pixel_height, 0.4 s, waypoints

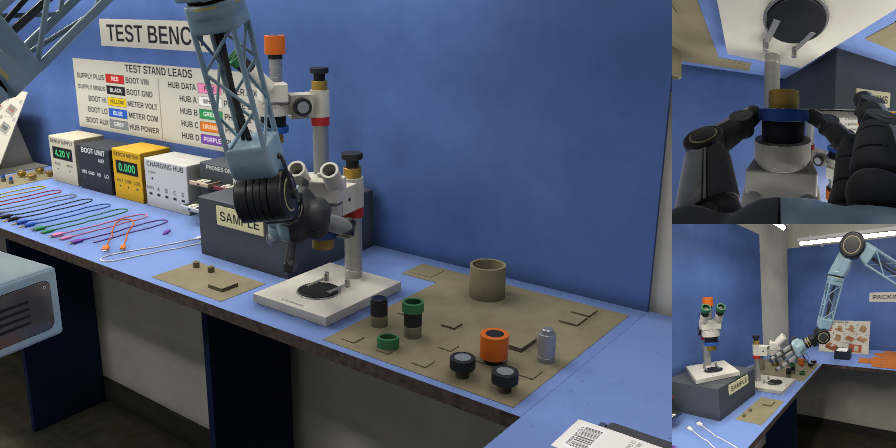R -36 447 1455, 29 46 84, -94 -2 33, 58, tips 0 -42 176, 30 98 175, 0 39 179, -30 98 176. Base. Camera 599, 0 29 96, 100 2 0

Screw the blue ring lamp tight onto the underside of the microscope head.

R320229152500481500485t500512498i500501499m500482495r500501499 B500500500
